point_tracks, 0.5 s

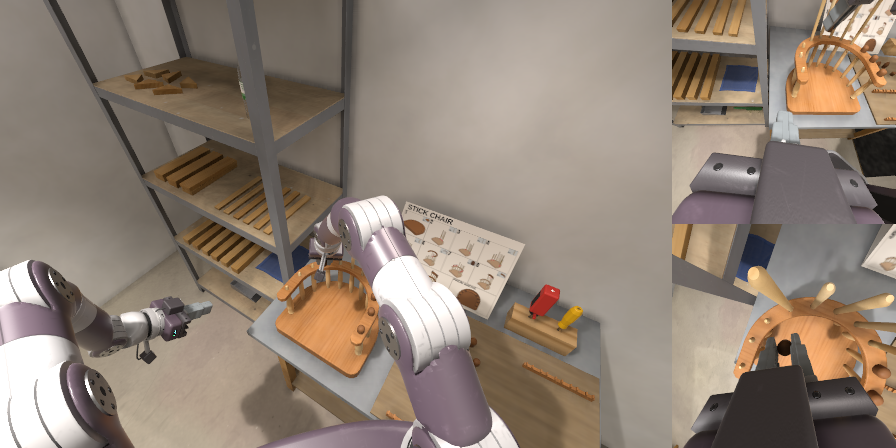R -37 112 944, -10 41 91, 99 6 8, 21. L -341 220 790, 53 -1 85, 75 48 -46, 0. Base. Camera 1777, 0 -73 -69
0: (325.7, 245.6, 0.835)
1: (316.5, 258.4, 0.942)
2: (329.6, 259.1, 0.945)
10: (157.8, 320.1, 0.688)
11: (206.9, 309.3, 0.785)
12: (202.7, 304.7, 0.794)
base: (0.000, 0.000, 0.000)

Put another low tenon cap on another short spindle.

0: (306.7, 246.6, 0.891)
1: (307.2, 257.0, 1.003)
2: (313.2, 257.2, 1.002)
10: (157.7, 320.1, 0.688)
11: (206.8, 309.3, 0.785)
12: (202.6, 304.6, 0.795)
